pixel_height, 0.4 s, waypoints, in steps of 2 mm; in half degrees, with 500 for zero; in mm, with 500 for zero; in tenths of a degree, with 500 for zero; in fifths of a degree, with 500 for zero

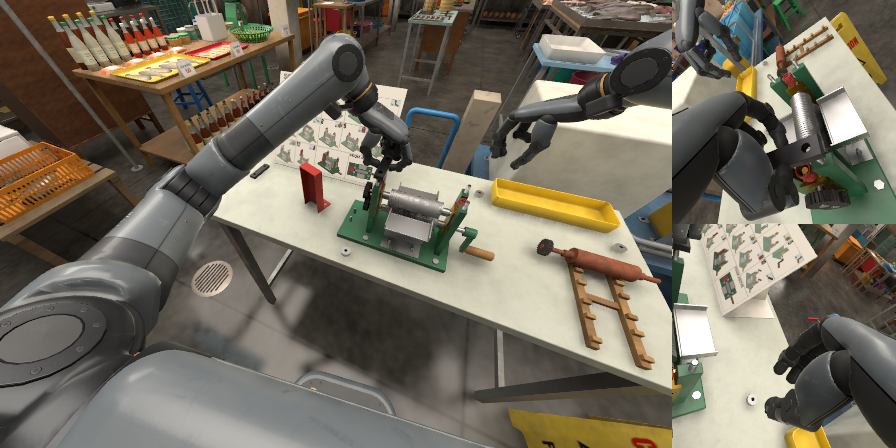R 363 271 410, 0 100 0, -36 0 93, 26, tips 17 26 124, 25 68 125, 6 68 124, -13 40 66. L 108 307 421, 2 100 0, -99 2 16, 8, tips 17 -30 107, 25 -63 108, 6 -45 63, -13 -42 57. Base. Head 14 50. Camera 1311, 0 77 64, 100 0 0

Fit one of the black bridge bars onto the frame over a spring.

R508156520500500500501t500500500i499499500m500499500r500500500 L381170498501498499492t501493497i499508496m500500500r500500500
